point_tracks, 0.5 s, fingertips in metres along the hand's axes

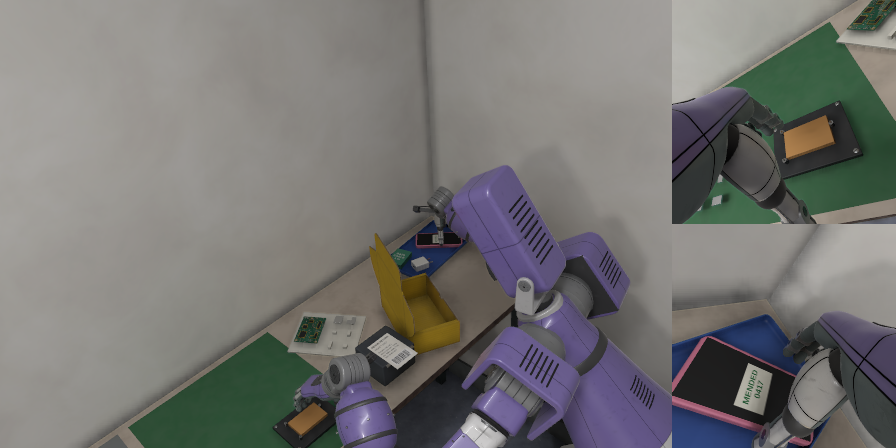R 367 30 2154, 13 83 54, 27 -56 78, 90, tips 15 -5 124, 21 99 125, 4 100 125, -13 100 122. L -24 439 1492, 13 83 55, 82 22 -53, 96, tips 15 12 123, 21 -106 124, 4 -106 125, -13 -107 122. Base. Camera 1291, -13 -83 -55
0: (441.2, 202.0, 2.089)
1: (440.4, 241.1, 2.111)
2: (444.7, 222.8, 2.197)
3 thumb: (0.015, -0.005, 0.124)
4 index: (0.021, 0.099, 0.125)
5 middle: (0.004, 0.100, 0.125)
6 ring: (-0.013, 0.100, 0.122)
10: (317.5, 373.0, 1.427)
11: (345.0, 418.0, 1.461)
12: (305.3, 399.4, 1.523)
13 thumb: (0.015, 0.012, 0.123)
14 index: (0.021, -0.106, 0.124)
15 middle: (0.004, -0.106, 0.125)
16 ring: (-0.013, -0.107, 0.122)
base: (0.000, 0.000, 0.000)

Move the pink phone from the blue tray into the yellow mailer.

0: (431.1, 202.5, 2.093)
1: (432.9, 241.6, 2.113)
2: (432.5, 223.1, 2.204)
5 middle: (0.004, 0.099, 0.125)
6 ring: (-0.013, 0.099, 0.122)
10: (317.5, 373.2, 1.427)
11: (345.1, 418.1, 1.461)
12: (305.4, 399.5, 1.523)
